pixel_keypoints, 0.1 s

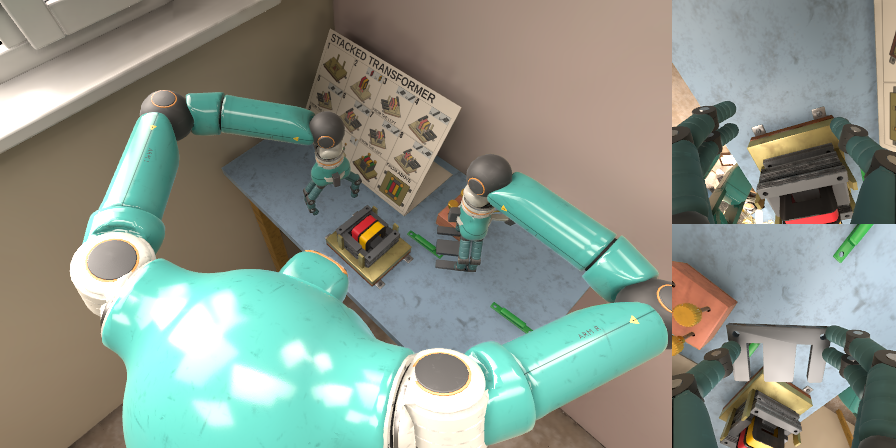R 269 48 904, 6 55 83, -7 84 -54, 79, tips 0 -51 145, 12 47 147, -12 45 147. L -5 -59 1037, 6 54 84, 93 -33 15, 89, tips 0 54 145, 12 -53 147, -12 -52 146. Base. Camera 916, -6 -54 -84

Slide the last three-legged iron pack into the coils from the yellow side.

R619489498610512493605562504t500538493i500470496m500471496 L494415500518451500475474499t500500500i500500500m500499500 B500500500
